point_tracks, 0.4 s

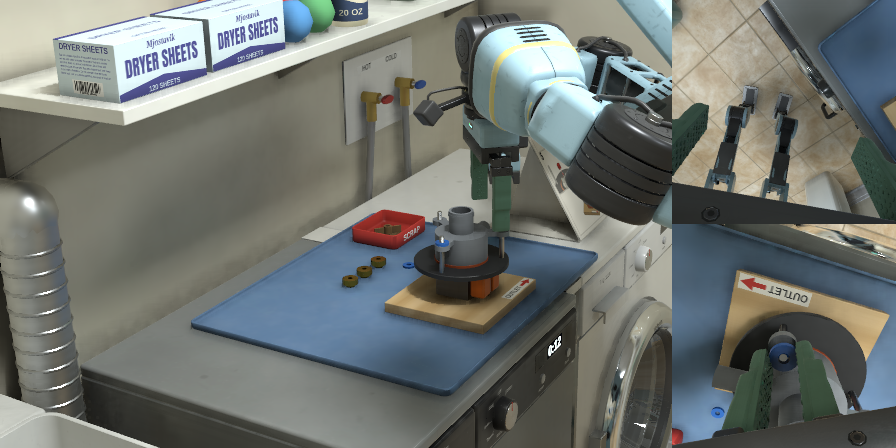R 268 -13 1813, 4 93 35, -7 36 -93, 20. L 196 -24 1427, 5 94 35, -10 -35 93, 110. Base. Camera 794, -5 -94 -35
0: (501.5, 144.0, 1.770)
1: (500.0, 210.9, 1.831)
2: (501.7, 219.5, 1.794)
10: (489.1, 112.8, 1.385)
11: (477.8, 187.9, 1.488)
12: (500.8, 221.7, 1.366)
base: (0.000, 0.000, 0.000)

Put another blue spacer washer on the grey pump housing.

0: (501.3, 150.0, 1.774)
1: (500.2, 218.7, 1.826)
2: (501.1, 223.1, 1.807)
